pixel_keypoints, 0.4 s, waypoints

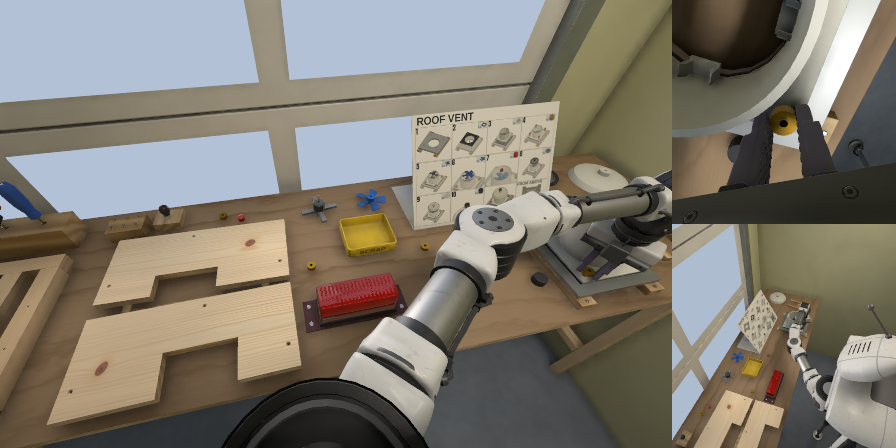R 568 103 646, 0 69 73, 67 54 -51, 21. Base. Camera 604, 0 -68 -73

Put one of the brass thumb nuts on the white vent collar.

R790514503738560501765574505 B500500500
